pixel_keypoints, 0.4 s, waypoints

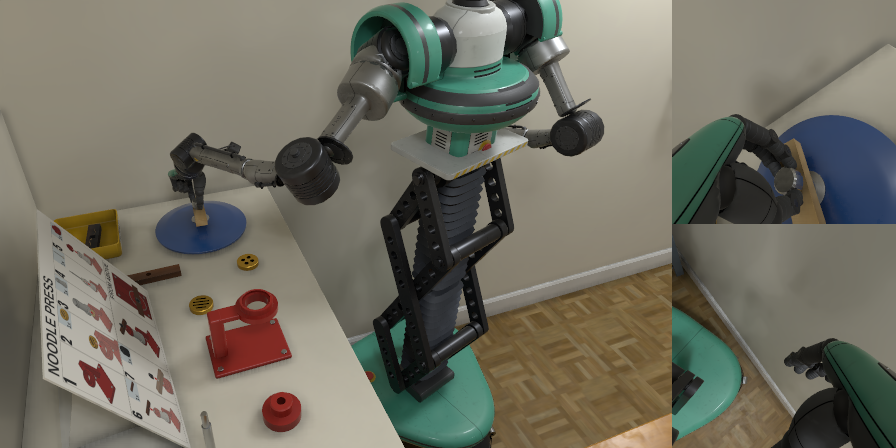R 346 -94 1673, 26 93 27, -59 -6 80, 96, tips 15 -12 123, 21 106 124, 4 106 125, -13 107 122, -28 104 102. L -344 -56 1356, -1 81 58, 41 53 -74, 19, tips 16 -31 123, 24 -64 125, 6 -65 125, -10 -41 57, -21 -40 52. Base. Camera 1711, 1 -81 -58

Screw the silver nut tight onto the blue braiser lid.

R602397500 L354402498359469502364461495t500477492i498514496m500513495r500500499l500499499 B500500500
